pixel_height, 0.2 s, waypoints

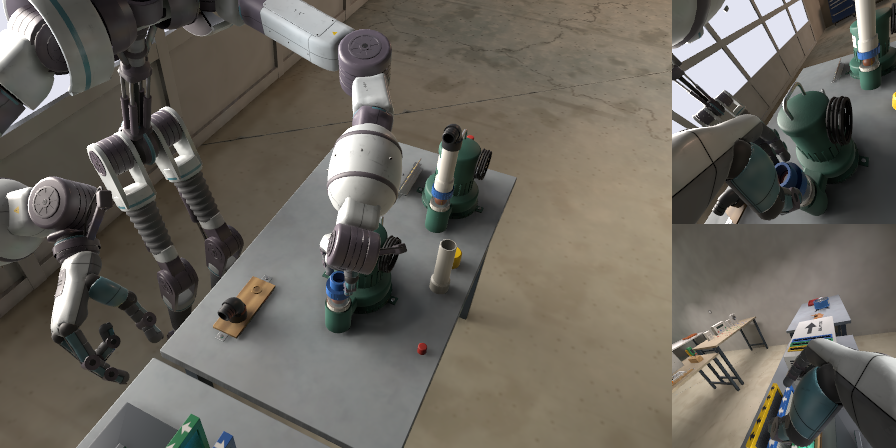R -289 707 447, 70 64 -31, -42 1 -91, 35, tips 21 20 153, 22 96 155, 9 55 93. L 23 955 801, 1 100 0, 35 0 -94, 46, tips 28 -25 153, 34 -91 154, 8 -92 154. Base. Camera 1125, 1 70 72, 100 -1 0

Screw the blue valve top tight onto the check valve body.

R134352418500500500501t500500500m500499500 L340277169500452501505t495502500i500498500m501498501 B500500500
